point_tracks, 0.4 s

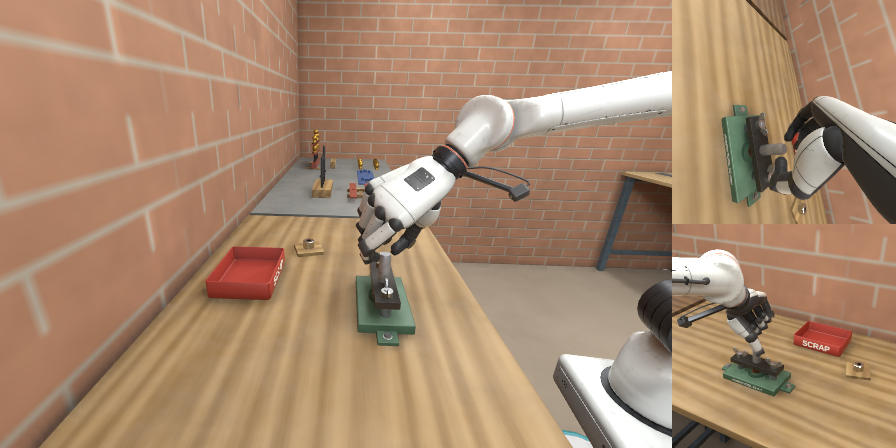R 87 61 612, -29 73 62, -78 20 -59, 20, tips 24 38 154, 24 96 156, 9 62 106, -14 57 94, -30 56 85. Base. Camera 1223, 2 -94 -35
0: (408.4, 207.4, 0.538)
1: (388.4, 252.9, 0.624)
2: (373.8, 258.3, 0.601)
3: (0.024, 0.038, 0.154)
4: (0.024, 0.096, 0.156)
5: (0.009, 0.062, 0.106)
6: (-0.014, 0.057, 0.094)
7: (-0.030, 0.056, 0.085)
base: (0.000, 0.000, 0.000)

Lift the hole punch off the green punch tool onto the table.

0: (407.7, 216.5, 0.544)
1: (387.8, 260.3, 0.630)
2: (373.4, 265.8, 0.607)
4: (0.024, 0.095, 0.156)
